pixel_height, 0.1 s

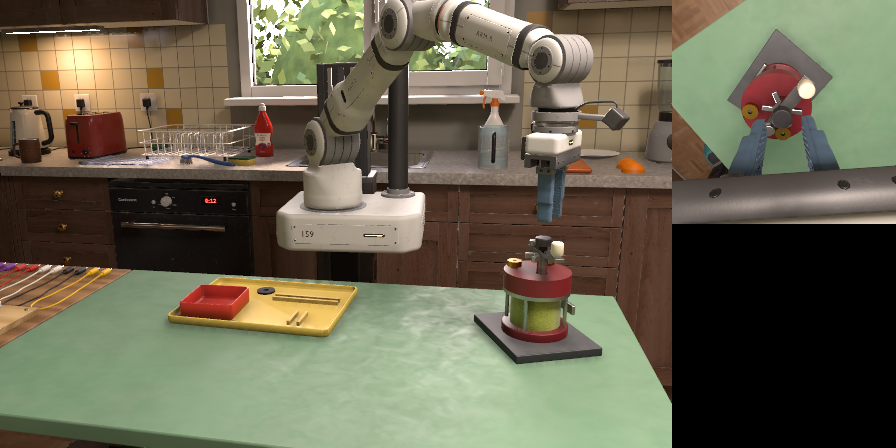R 321 221 941, -1 100 1, -61 0 -79, 33. Base. Camera 438, -1 24 97, 100 2 0

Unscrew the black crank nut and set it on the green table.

R544227189500496500500 B500500500
